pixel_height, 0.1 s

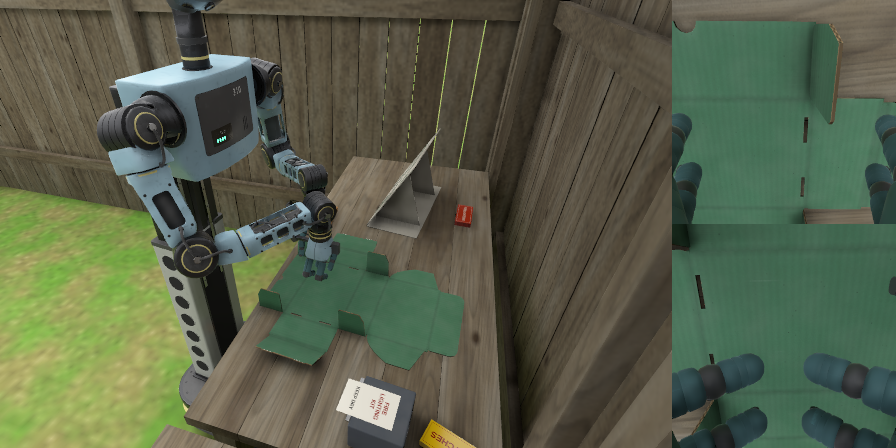R -44 712 807, 0 100 2, 36 -1 93, 20, tips 19 -18 109, 19 18 109, -19 18 109, -19 -18 109. L -67 708 960, 1 100 0, 36 0 93, 112, tips 19 66 131, 19 -66 131, -19 -66 131, -19 66 131. Base. Camera 808, 0 56 83, 100 1 0

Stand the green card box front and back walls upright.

R322272096498499500499t500500500i500500500m500500500r500500500 L309234096501500501500i500500500m500500500r500501500
